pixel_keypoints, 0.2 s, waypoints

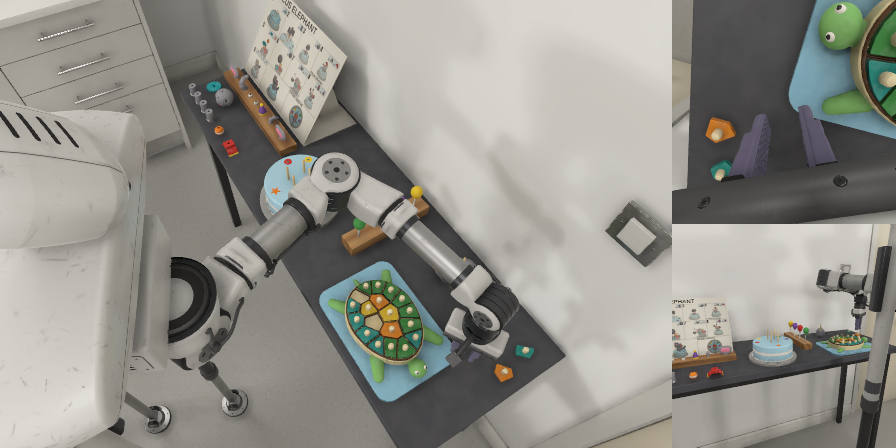R 271 270 994, -1 57 82, -87 -41 28, 29. Base. Camera 1828, 0 -56 -83

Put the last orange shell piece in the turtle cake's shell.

R671671505666709506643697503 B500500500
